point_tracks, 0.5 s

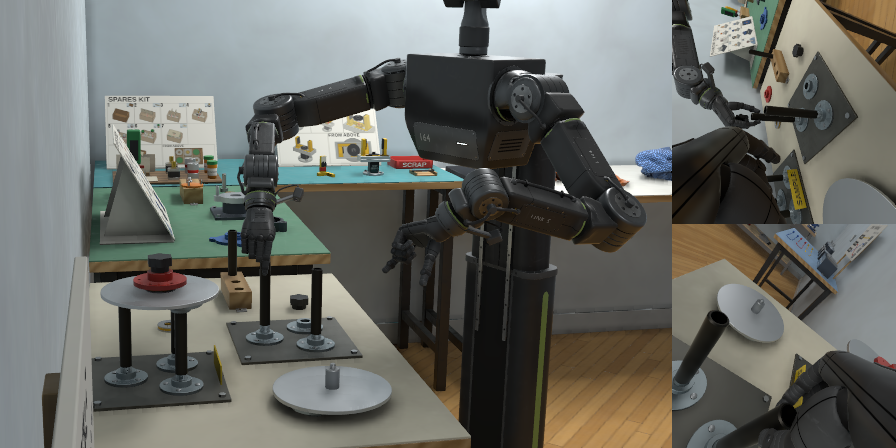R -140 85 1895, -2 98 22, 4 22 -98, 9, tips 15 25 105, 13 55 106, 6 38 58, -8 34 52, -18 34 47. L 121 89 1696, -48 86 -17, 60 18 -78, 61, tips 13 11 103, 13 -89 104, 5 -37 63, -8 -34 56, -18 -33 50. Base. Camera 649, 2 -98 -21
0: (264.6, 206.7, 1.869)
1: (264.4, 264.3, 1.909)
2: (263.9, 268.2, 1.881)
3: (0.015, 0.025, 0.105)
4: (0.013, 0.055, 0.106)
5: (0.006, 0.038, 0.058)
6: (-0.008, 0.034, 0.052)
7: (-0.018, 0.034, 0.047)
10: (434.7, 214.8, 1.716)
11: (418.8, 278.6, 1.664)
12: (388.7, 268.4, 1.727)
13: (0.013, 0.011, 0.103)
14: (0.013, -0.089, 0.104)
15: (0.005, -0.037, 0.063)
16: (-0.008, -0.034, 0.056)
17: (-0.018, -0.033, 0.050)
base: (0.000, 0.000, 0.000)

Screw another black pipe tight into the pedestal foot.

0: (264.6, 206.5, 1.869)
1: (264.5, 264.3, 1.908)
2: (264.0, 267.9, 1.882)
3: (0.000, 0.027, 0.105)
4: (0.027, 0.053, 0.105)
7: (-0.017, 0.034, 0.047)
10: (434.7, 214.8, 1.716)
11: (419.0, 278.6, 1.664)
12: (388.7, 268.3, 1.727)
13: (0.013, 0.010, 0.103)
16: (-0.009, -0.034, 0.056)
17: (-0.018, -0.032, 0.051)
